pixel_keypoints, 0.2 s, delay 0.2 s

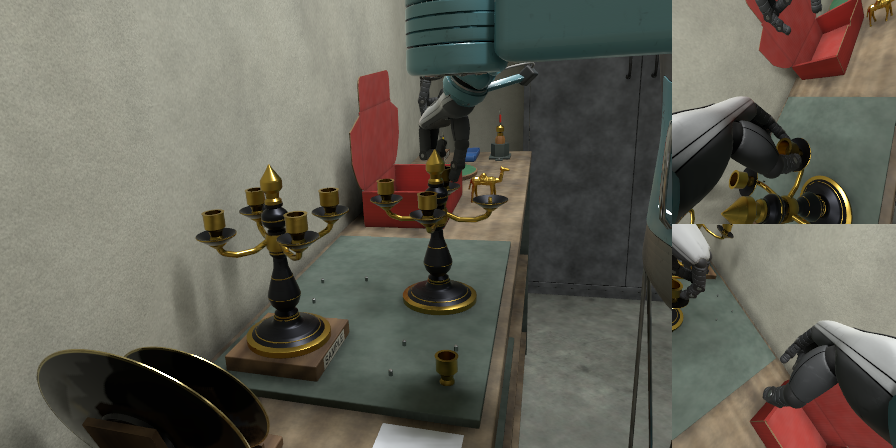R 207 -209 1097, 8 95 29, -100 8 3, 28, tips 15 17 124, 15 76 125, 6 44 74. L 176 -84 919, 9 95 29, 58 19 -79, 10, tips 17 -29 124, 16 -65 125, 7 -44 70. Camera 408, -8 -95 -30

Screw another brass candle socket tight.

R603242500618337500593340500t500500500i500501500m500500500 L604309498606423502606419497t498489497i501511497m500500496
